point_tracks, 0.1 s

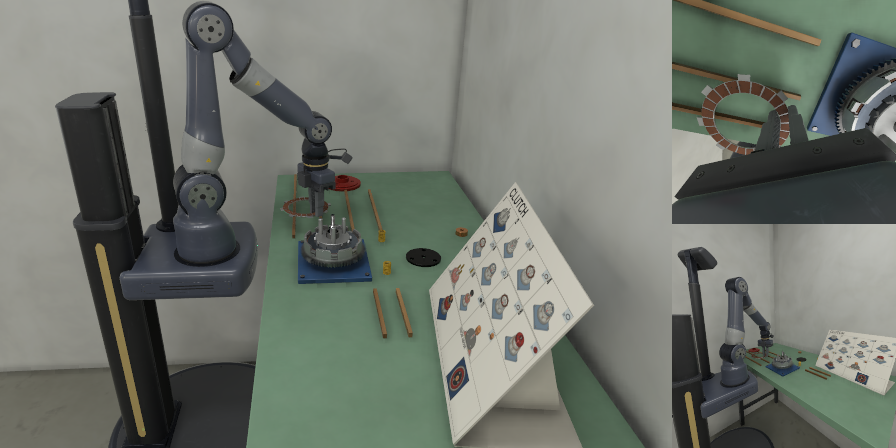R -51 -37 1401, 0 90 43, 57 35 -74, 15. Base. Camera 653, 0 -90 -44
0: (314.8, 166.2, 1.349)
1: (312.0, 207.0, 1.414)
2: (319.3, 211.5, 1.388)
base: (0.000, 0.000, 0.000)

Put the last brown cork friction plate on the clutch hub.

0: (315.2, 147.7, 1.325)
1: (313.3, 190.8, 1.385)
2: (318.3, 193.1, 1.371)
